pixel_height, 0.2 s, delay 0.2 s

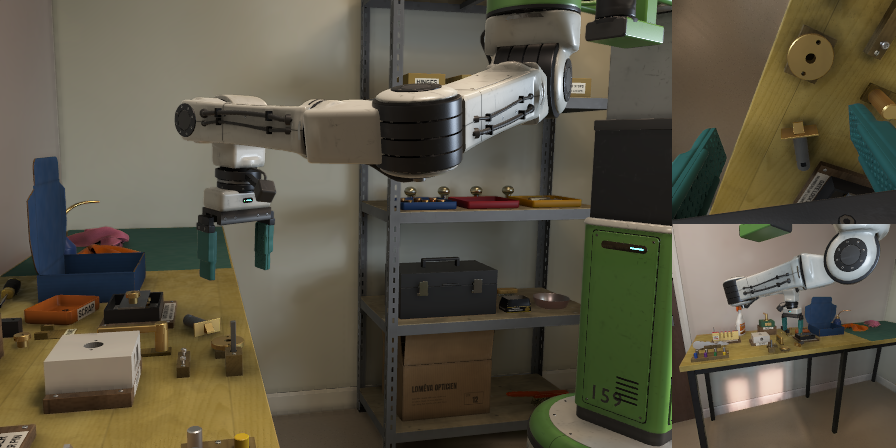R -155 193 937, -5 100 6, -70 1 -71, 94. Base. Camera 318, 0 13 99, 100 -1 0

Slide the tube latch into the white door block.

R232264125500502501500 B500500500
